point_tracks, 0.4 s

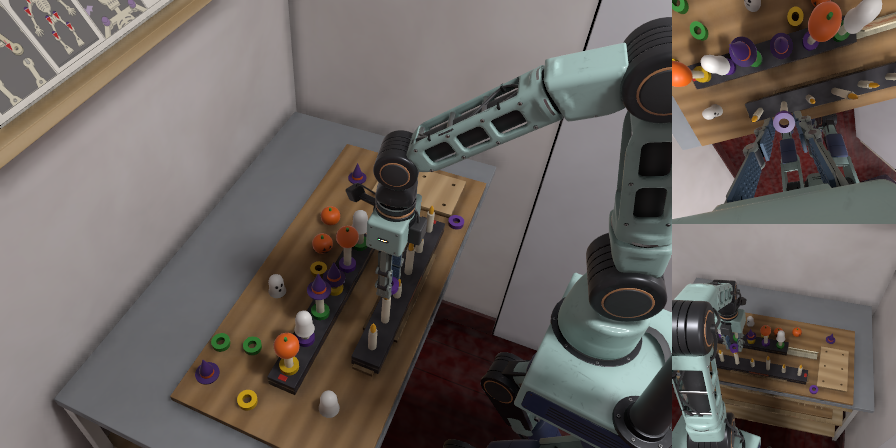R 96 98 1079, 1 68 73, 42 -66 62, 35. Base. Camera 1035, -1 -68 -73
0: (392.0, 232.8, 0.991)
1: (382.5, 288.5, 1.062)
2: (393.7, 266.8, 1.095)
base: (0.000, 0.000, 0.000)

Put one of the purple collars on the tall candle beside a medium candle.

0: (390.2, 240.1, 1.007)
1: (381.9, 292.6, 1.081)
2: (391.0, 274.8, 1.108)
